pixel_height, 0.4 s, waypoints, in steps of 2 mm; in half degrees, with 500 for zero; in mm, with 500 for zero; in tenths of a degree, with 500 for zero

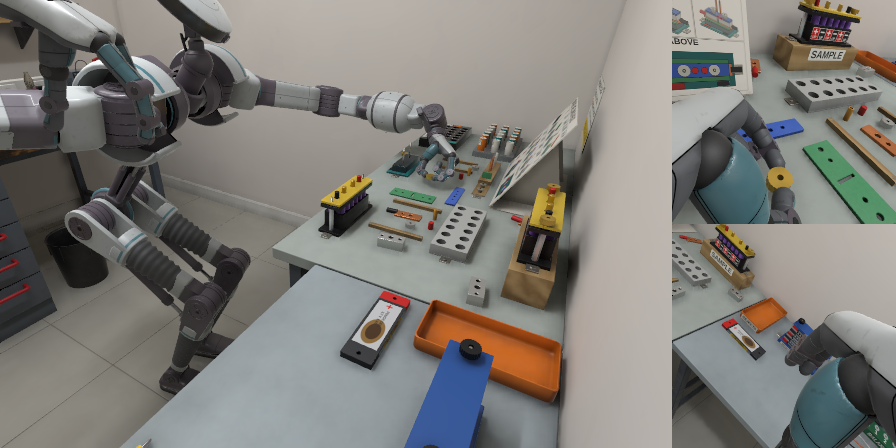R -299 135 498, 1 100 0, 98 -1 -19, 119, tips 21 -14 152, 30 130 154, 6 130 155. L 309 472 1146, -50 71 -50, -70 1 71, 9, tips 24 -36 133, 26 -76 135, 9 -55 79. Base. Camera 1296, 1 49 87, 100 -2 0

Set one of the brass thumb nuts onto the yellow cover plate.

R100121581t500500500i500500500 L417163443501497501491t500494497i501507497m500501501 B500500500
